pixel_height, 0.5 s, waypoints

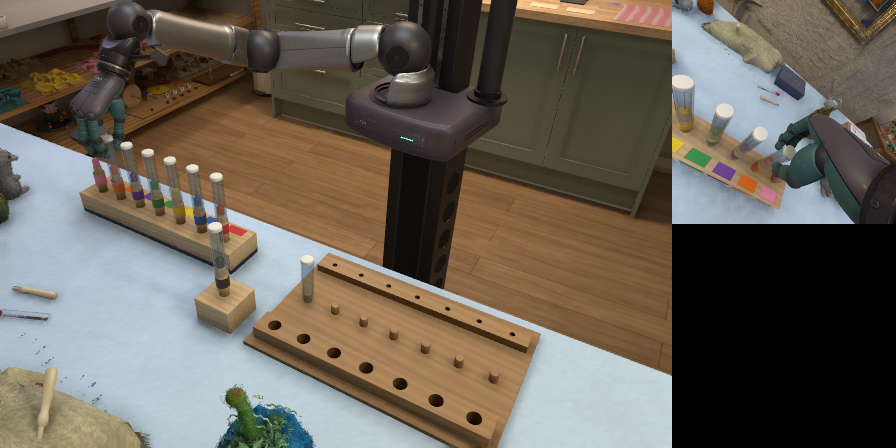R -429 506 945, -1 100 -2, -51 -2 -86, 18, tips 15 29 124, 24 62 126, 6 62 125, -10 42 56, -22 42 51. Base. Camera 666, 1 58 81, 100 -1 0

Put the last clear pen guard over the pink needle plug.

R109131198500500500536t500484500i501520500m500519500r500499509l500498506 B500500500
